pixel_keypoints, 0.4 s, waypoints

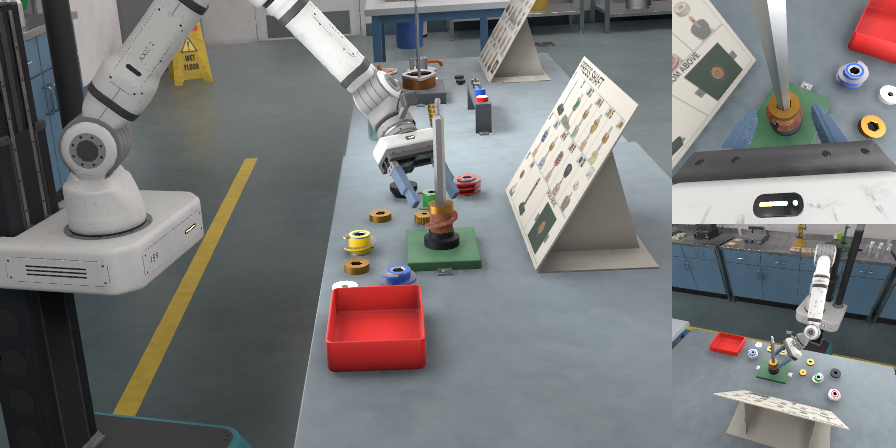R 164 -49 1623, 40 81 -43, -88 21 -43, 69. Camera 1383, -7 -94 -33

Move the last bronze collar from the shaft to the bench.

R570382491623456491579472491
